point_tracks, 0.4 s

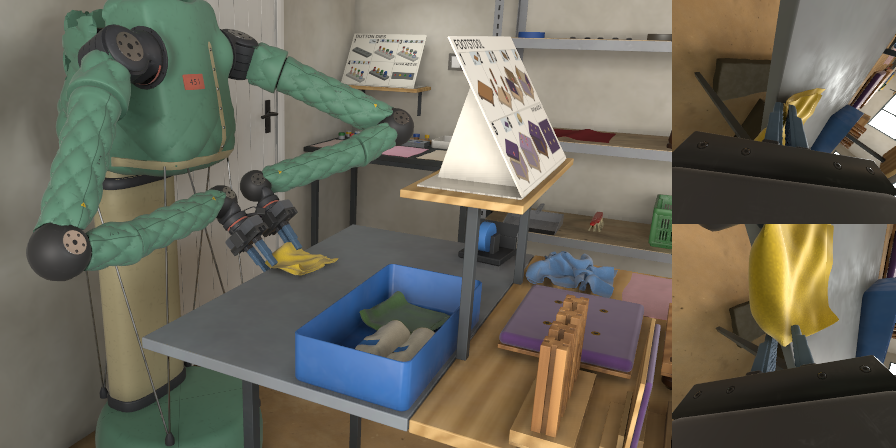R -173 104 1672, 62 78 -12, 63 -58 -52, 21. L -110 62 1763, 55 81 -22, 63 -57 -52, 6. Base. Camera 1385, 2 -96 -28
0: (239.9, 227.2, 1.686)
1: (263.2, 267.8, 1.683)
2: (272.5, 259.0, 1.661)
10: (271.2, 210.3, 1.789)
11: (297.2, 243.1, 1.756)
12: (291.6, 248.3, 1.770)
base: (0.000, 0.000, 0.000)

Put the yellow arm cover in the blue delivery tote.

0: (241.7, 223.5, 1.680)
1: (266.6, 262.7, 1.673)
2: (272.5, 257.2, 1.659)
10: (271.2, 210.2, 1.789)
11: (297.2, 243.1, 1.756)
12: (291.7, 248.2, 1.769)
